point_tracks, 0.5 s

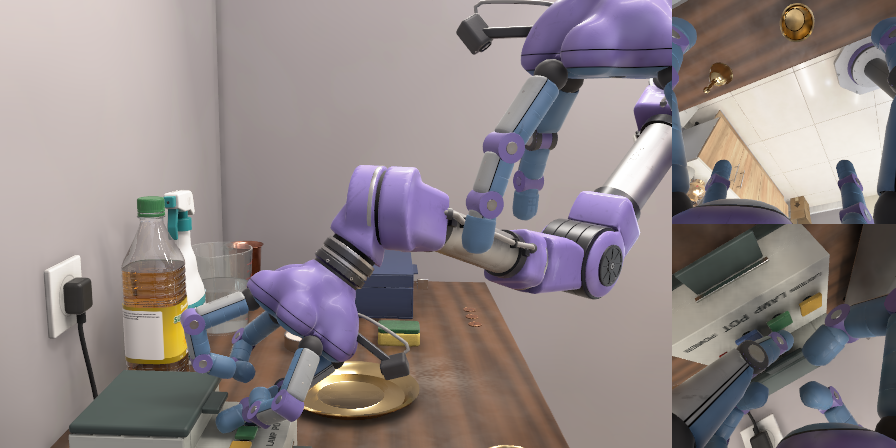R -109 195 721, -60 79 -7, -72 -58 -37, 15, tips 0 0 179, 34 0 132, 0 35 132, -35 0 132. L 206 -1 538, 0 98 18, -32 -17 93, 195, tips 0 110 179, 110 0 179, 0 -110 179, -110 0 179. Camera 410, 0 -98 -18
0: (299.5, 319.7, 0.730)
1: (241.4, 422.5, 0.727)
2: (214.6, 405.9, 0.715)
3: (0.000, 0.000, 0.179)
4: (0.034, 0.000, 0.132)
5: (0.000, 0.035, 0.132)
6: (-0.035, 0.000, 0.132)
10: (617.5, 59.9, 0.516)
11: (526.0, 201.7, 0.638)
12: (723.6, 250.4, 0.437)
13: (0.000, 0.110, 0.179)
14: (0.110, 0.000, 0.179)
15: (0.000, -0.110, 0.179)
16: (-0.110, 0.000, 0.179)

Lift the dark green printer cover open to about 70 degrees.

0: (297.2, 303.5, 0.728)
1: (236.2, 405.1, 0.725)
2: (210.1, 387.6, 0.712)
5: (0.000, 0.034, 0.133)
10: (617.6, 59.8, 0.516)
11: (526.1, 201.7, 0.638)
12: (723.7, 250.3, 0.437)
